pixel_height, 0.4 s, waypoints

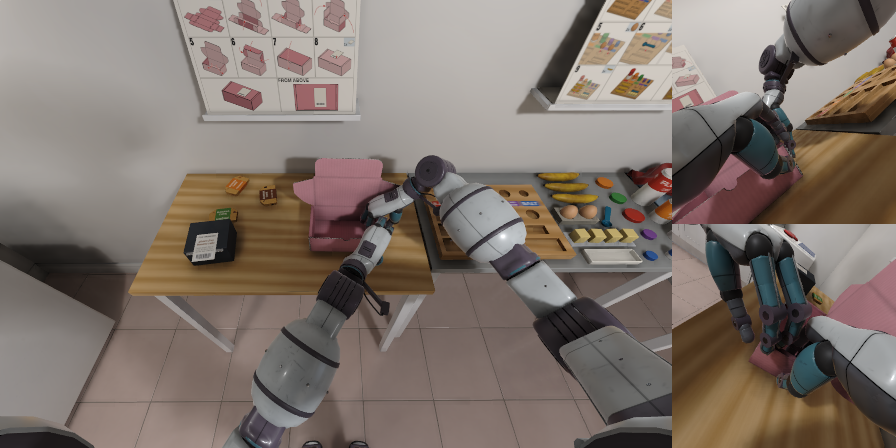R 136 690 519, -4 100 0, -100 -4 -1, 5, tips 20 46 152, 30 72 153, 6 72 152. L 132 648 443, 29 75 59, -33 66 -67, 32, tips 22 -33 154, 29 -83 155, 6 -88 154. Base. Head 0 52. Camera 719, 0 79 62, 100 0 0

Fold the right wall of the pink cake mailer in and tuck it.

R378229026500500500495t501503499i500498500m500496499 L380242060497500501496t500499500i500501500m500509501 B500500500 E499500
